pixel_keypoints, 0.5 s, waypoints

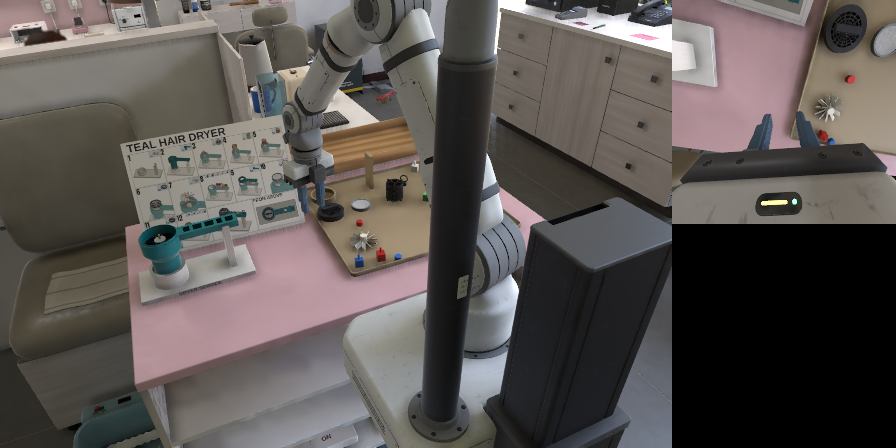R -55 -46 1194, 7 83 55, 80 -37 47, 34. Base. Camera 771, -6 -83 -56

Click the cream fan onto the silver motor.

R520420540514490539530478538 B500500500
